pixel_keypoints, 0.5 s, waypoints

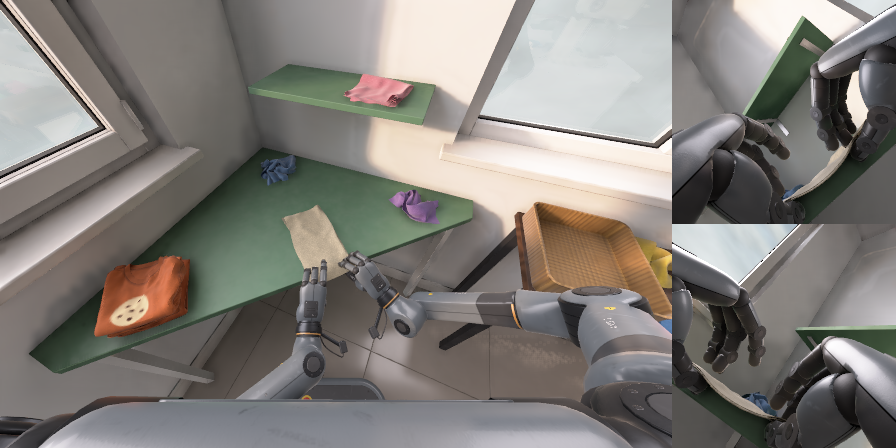R 27 129 678, -60 -20 78, -31 -84 -45, 8, tips 17 30 124, 24 58 125, 6 51 125, -14 59 121. L -50 154 658, -3 -37 93, -7 93 37, 30, tips 17 -27 123, 28 -91 125, 6 -56 125, -13 -56 121. Base. Head 0 50. Camera 1397, 0 -64 -77

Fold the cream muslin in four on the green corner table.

R537585498509566495508559501t500510500i499490499m500497500r501489499 L480619497482585495483569501t500493500i500500500m500509500r501509499 B500500500
